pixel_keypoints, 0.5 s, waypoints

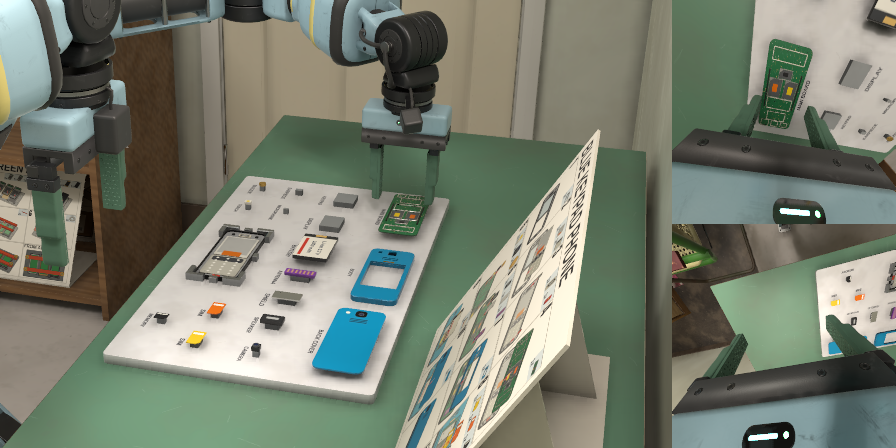R -228 -1 1023, -1 90 44, 25 -42 87, 110. L 91 -44 1509, -2 90 44, -97 -12 20, 61. Base. Camera 1468, 1 -90 -44

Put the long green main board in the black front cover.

R239311500 L575334505542454505600463505
